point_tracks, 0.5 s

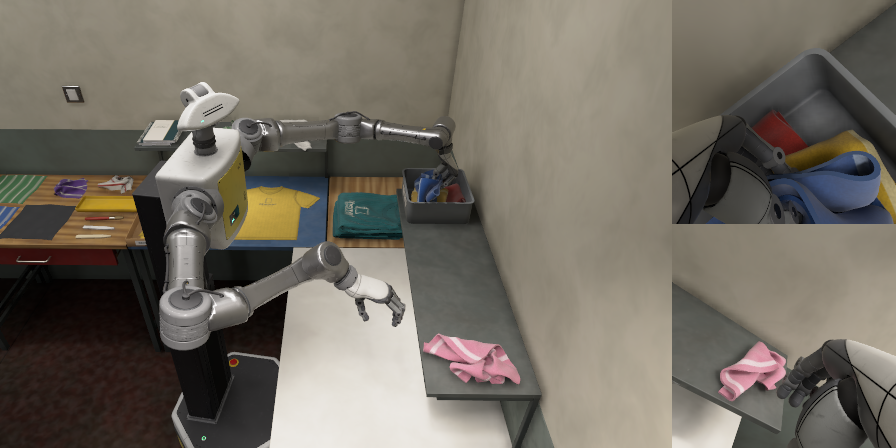R 114 235 1326, 17 80 57, 97 -5 -23, 59, tips 12 13 134, 24 88 136, 6 89 135, -11 89 131. L 380 -145 1968, -48 70 53, -88 -39 -29, 4, tips 16 -36 136, 30 -55 135, 8 -58 136, -11 -53 130. Base. Camera 1485, 0 -80 -61
0: (373.1, 279.7, 1.257)
1: (364.2, 314.3, 1.335)
2: (394.6, 314.0, 1.317)
3: (0.012, 0.013, 0.134)
4: (0.024, 0.088, 0.136)
5: (0.006, 0.089, 0.135)
6: (-0.011, 0.089, 0.131)
10: (453.5, 161.2, 1.904)
11: (431.9, 183.7, 1.964)
12: (437.0, 186.3, 1.971)
13: (0.016, -0.036, 0.136)
14: (0.030, -0.055, 0.135)
15: (0.008, -0.058, 0.136)
16: (-0.011, -0.053, 0.130)
base: (0.000, 0.000, 0.000)

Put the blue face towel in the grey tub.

0: (373.3, 280.0, 1.257)
1: (364.4, 314.6, 1.335)
2: (394.8, 314.3, 1.317)
10: (455.1, 162.3, 1.906)
11: (433.5, 184.7, 1.966)
12: (437.7, 186.9, 1.972)
13: (0.021, -0.075, 0.118)
14: (0.021, -0.039, 0.127)
15: (0.006, -0.046, 0.130)
16: (-0.011, -0.051, 0.130)
